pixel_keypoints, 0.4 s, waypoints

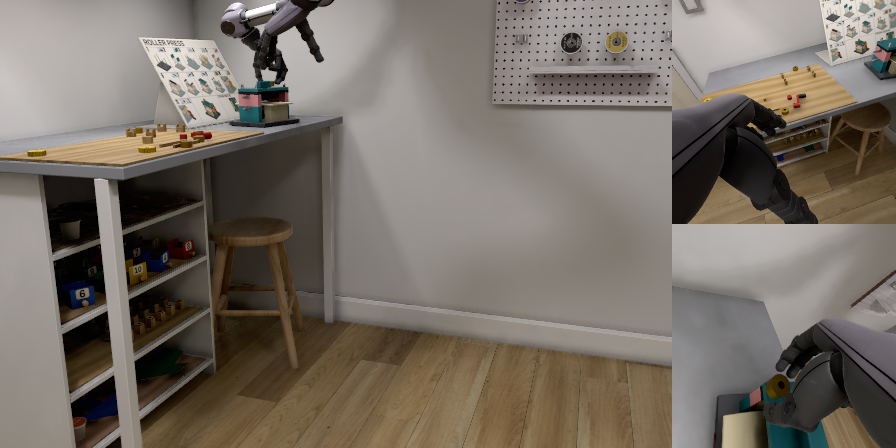R -217 -469 2134, 1 97 24, 92 -11 39, 39, tips 15 20 125, 23 73 125, 5 74 125, -11 40 64, -27 38 58. L -93 -360 1422, 17 78 60, 95 4 -32, 96, tips 15 12 123, 26 -105 124, 5 -106 125, -16 -106 122, -40 -102 103. Base. Camera 998, -1 -97 -24

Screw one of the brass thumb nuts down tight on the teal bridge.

R432227499426284499439283500t500500500i500500500m500500500r500499502l500500500 L445171500 B500500500
